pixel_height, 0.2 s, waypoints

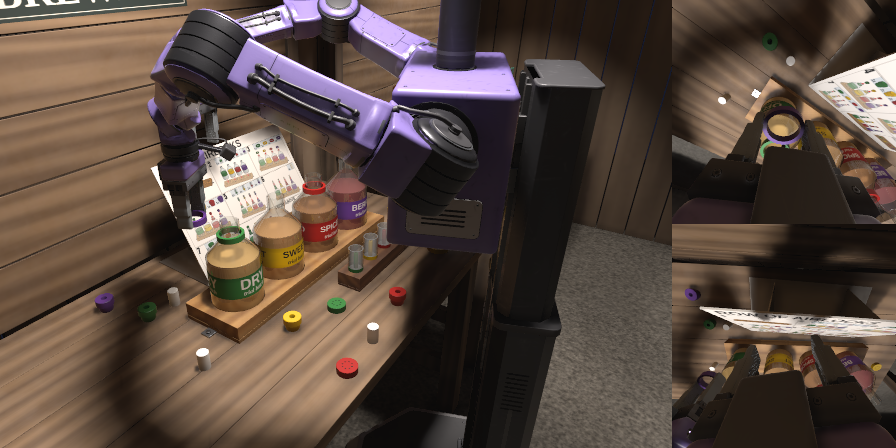R -316 372 1124, 0 100 0, 36 0 93, 74. L -293 446 892, 0 100 0, 16 0 99, 54. Base. Camera 671, -1 46 89, 100 1 0

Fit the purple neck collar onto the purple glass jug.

R202141300 L191214226500501500490 B502500433
